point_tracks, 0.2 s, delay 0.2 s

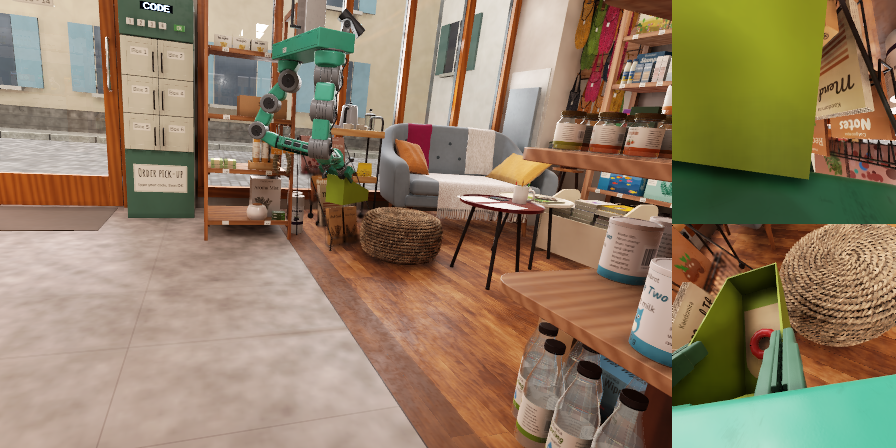R 92 -250 2394, 41 49 76, 80 21 -57, 2. L -2 -268 2480, 36 60 72, -80 -21 57, 2. Base. Camera 380, 8 -97 -24
0: (342.3, 169.5, 2.303)
1: (348.8, 181.2, 2.401)
2: (351.8, 181.7, 2.388)
10: (327.5, 166.4, 2.393)
11: (333.3, 179.6, 2.486)
12: (336.1, 180.1, 2.473)
base: (0.000, 0.000, 0.000)

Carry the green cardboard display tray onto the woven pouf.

0: (344.0, 169.8, 2.304)
1: (350.7, 181.5, 2.400)
2: (353.5, 182.1, 2.389)
10: (329.4, 166.8, 2.396)
11: (335.3, 180.0, 2.488)
12: (337.9, 180.5, 2.476)
